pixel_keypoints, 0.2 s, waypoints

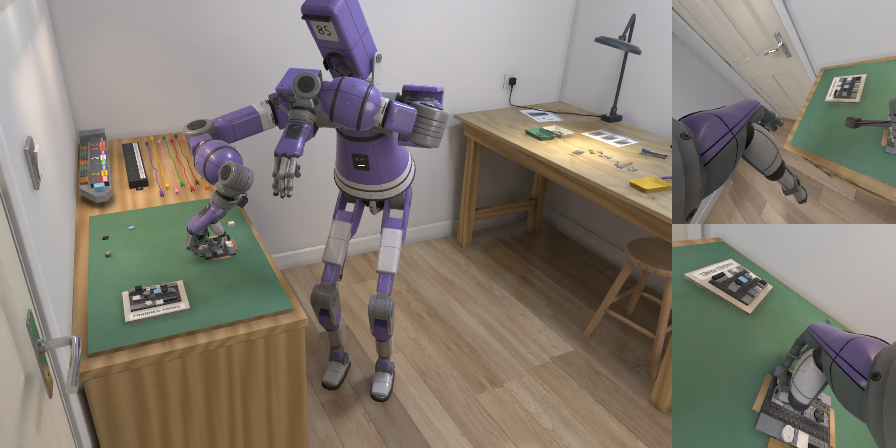R -338 80 1479, 5 90 44, -95 18 -26, 4, tips 18 33 107, 18 59 108, 7 44 63, -10 43 56. L -113 -99 1328, 0 89 46, 31 -43 84, 96, tips 15 12 123, 21 -106 124, 4 -106 125, -13 -107 122. Base. Camera 766, 0 -89 -46

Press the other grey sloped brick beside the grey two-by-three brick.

R365483503375543502369546503t500505497i501494497m500500500r500500500 L450363500 B500500500
